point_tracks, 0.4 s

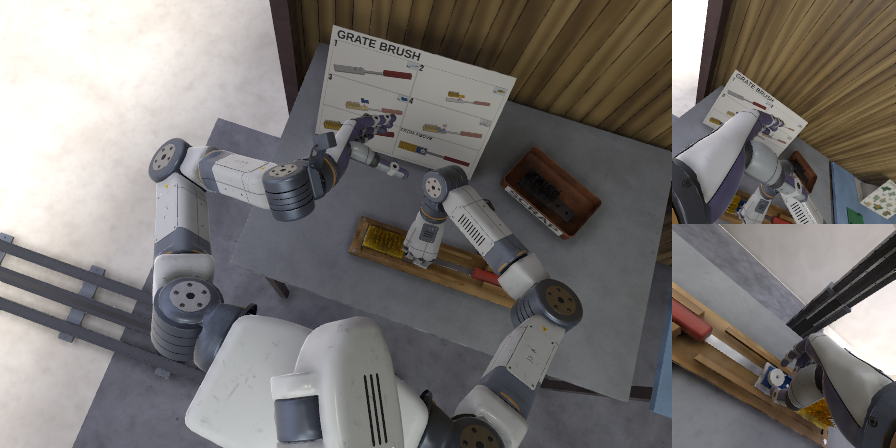R 209 66 1269, -1 25 97, -29 93 -24, 21, tips 15 22 125, 15 72 126, 6 44 74, -10 41 66, -22 39 60. L 101 -134 914, 93 6 35, 14 85 -51, 96, tips 15 12 123, 21 -106 124, 4 -106 125, -13 -107 122, -28 -104 102. Base. Camera 1300, 1 -25 -97
0: (432.1, 239.7, 1.153)
1: (424.8, 242.8, 1.274)
2: (420.5, 259.0, 1.264)
3: (0.015, 0.022, 0.125)
4: (0.015, 0.072, 0.126)
5: (0.006, 0.044, 0.074)
6: (-0.010, 0.041, 0.066)
7: (-0.022, 0.039, 0.060)
10: (328.2, 136.8, 0.871)
11: (400.7, 172.1, 0.884)
12: (387.4, 119.5, 0.943)
13: (0.015, 0.012, 0.123)
14: (0.021, -0.106, 0.124)
15: (0.004, -0.106, 0.125)
16: (-0.013, -0.107, 0.122)
17: (-0.028, -0.104, 0.102)
base: (0.000, 0.000, 0.000)

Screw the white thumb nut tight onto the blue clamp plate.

0: (431.7, 240.1, 1.159)
1: (423.9, 242.9, 1.281)
2: (420.9, 259.5, 1.270)
3: (0.015, 0.021, 0.125)
6: (-0.010, 0.041, 0.065)
7: (-0.021, 0.039, 0.059)
10: (328.5, 136.9, 0.871)
11: (400.9, 172.3, 0.884)
12: (387.7, 119.7, 0.943)
